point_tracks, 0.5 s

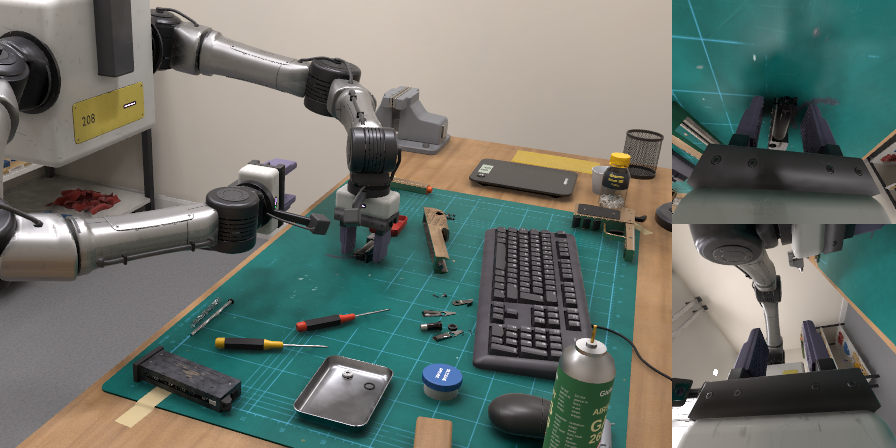R -84 -66 1204, 34 -35 87, -5 92 38, 45. L 47 41 1300, -5 92 39, -89 -22 40, 48. Base. Camera 554, 5 -92 -38
0: (247.4, 206.1, 1.099)
1: (281.7, 161.1, 1.192)
2: (280.8, 200.3, 1.217)
10: (368.2, 180.1, 1.254)
11: (345.0, 242.6, 1.314)
12: (381.7, 252.0, 1.287)
base: (0.000, 0.000, 0.000)

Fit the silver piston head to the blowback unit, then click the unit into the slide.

10: (367.4, 182.1, 1.255)
11: (353.1, 246.7, 1.308)
12: (372.6, 251.6, 1.294)
